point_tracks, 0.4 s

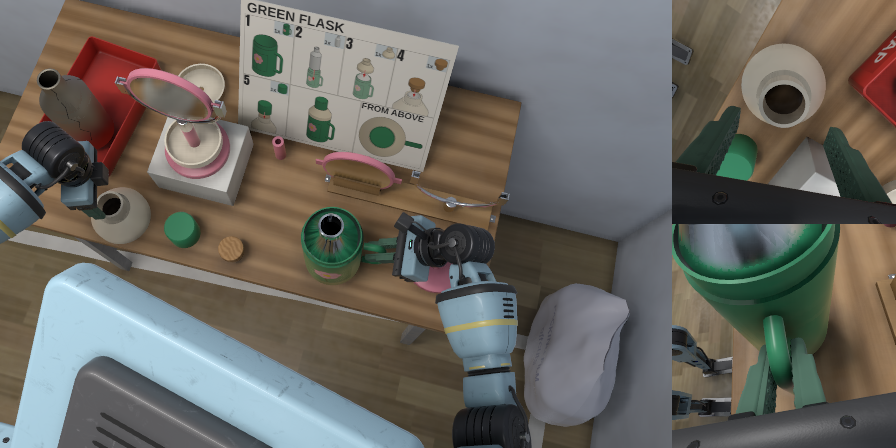R 72 53 1208, -71 8 70, 18 -94 29, 14. L -454 -57 1208, -2 29 96, -10 -95 29, 74. Base. Camera 2024, 0 -29 -96
0: (423.8, 247.3, 1.125)
1: (371.4, 259.1, 1.203)
2: (374.2, 242.3, 1.213)
10: (73.7, 169.6, 1.093)
11: (97.6, 170.2, 1.221)
12: (97.2, 216.3, 1.194)
base: (0.000, 0.000, 0.000)

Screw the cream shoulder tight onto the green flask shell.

0: (423.7, 247.2, 1.125)
1: (371.9, 255.8, 1.205)
2: (373.6, 245.6, 1.211)
10: (79.8, 175.3, 1.119)
11: (102.6, 175.2, 1.248)
12: (102.3, 220.4, 1.221)
